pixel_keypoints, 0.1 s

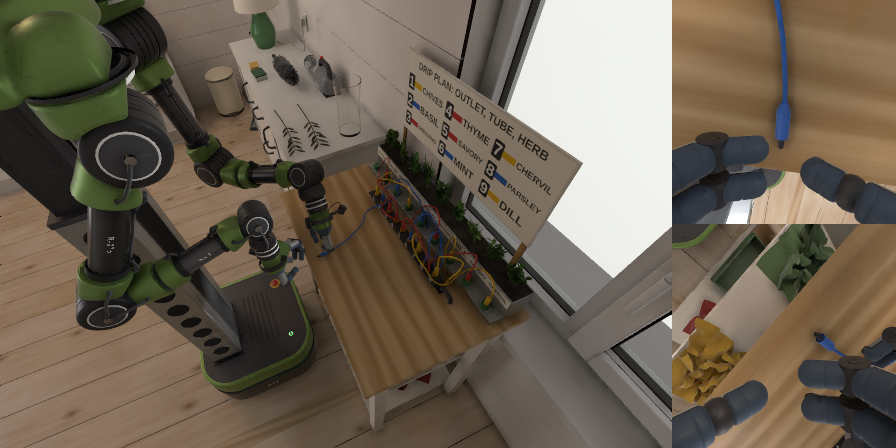R -107 114 921, 41 25 88, 17 -97 19, 18, tips 0 -18 130, 12 17 131, -12 17 131. L -43 63 984, 2 66 75, 44 67 -60, 18, tips 0 18 129, 12 -17 130, -12 -17 130. Base. Camera 1608, -9 -64 -77

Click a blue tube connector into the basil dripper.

R438548500460570499463546501t500501500i500500500m500499500 L484492509t500500500i500500500m500500500 B500500500
